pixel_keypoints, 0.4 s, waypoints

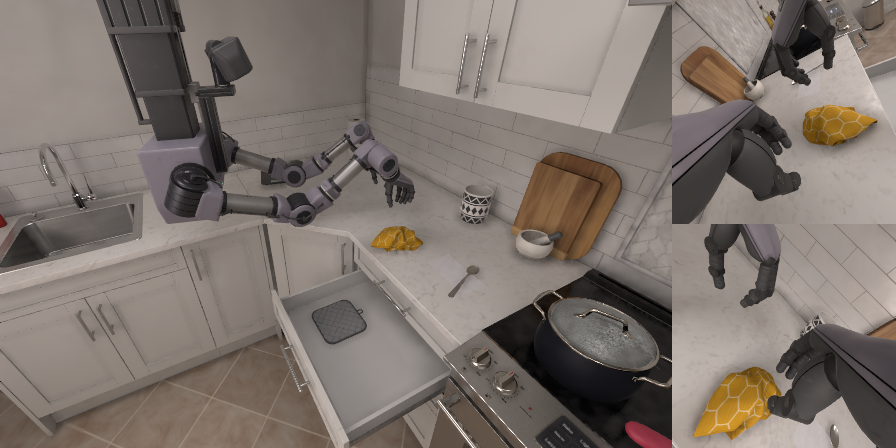R 218 -83 1177, 3 85 53, 71 -39 58, 32, tips 15 24 124, 23 70 125, 5 70 125, -13 70 121, -33 71 109. L 187 -172 1318, 3 84 54, -81 -29 51, 33, tips 15 -23 124, 23 -71 125, 5 -71 125, -13 -71 122, -33 -72 109. Base. Camera 1052, -3 -84 -53

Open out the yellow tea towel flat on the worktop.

R560420500552470497563461502t500500500i500499500m500500500r500500500l500500500 L545395500537435502551440498t500500500i500500500m500500500r500500500l500500500 B504471517
